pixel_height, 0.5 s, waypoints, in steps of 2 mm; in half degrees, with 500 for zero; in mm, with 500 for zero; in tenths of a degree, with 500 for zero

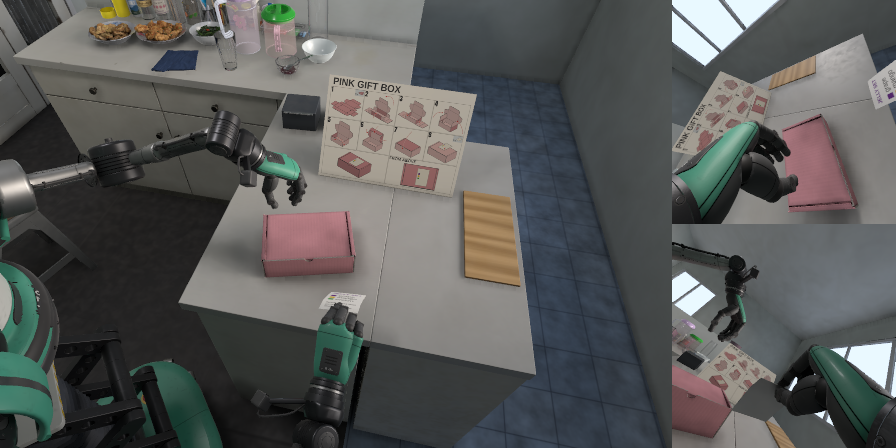R 21 685 363, 22 42 88, 9 -91 41, 0, tips 15 41 123, 17 51 125, 7 45 62, -10 43 56, -22 42 51. L -100 649 611, -5 100 0, -93 -5 -37, 28, tips 15 -25 125, 21 -68 126, 4 -67 126, -13 -68 121, -28 -71 110. Base. Camera 1672, 2 76 64, 100 -2 0

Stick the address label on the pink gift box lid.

R326258494499480500500t502511496i502487495m500499500r500500500l500500500 L296195501499518503497t500497500i500502499m500501499r500500500l500501500 B500500500
